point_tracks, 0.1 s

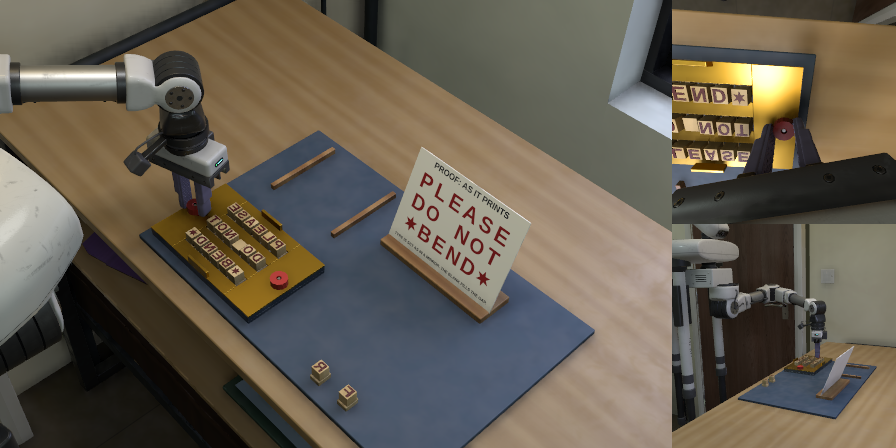R -211 -32 1417, 0 70 71, -86 -37 36, 24. Base. Camera 1036, 0 -70 -72
0: (184.7, 140.4, 1.332)
1: (205.7, 206.9, 1.410)
2: (182.1, 196.3, 1.425)
base: (0.000, 0.000, 0.000)

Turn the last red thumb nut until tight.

0: (184.1, 140.3, 1.332)
1: (201.0, 212.6, 1.401)
2: (186.6, 190.7, 1.434)
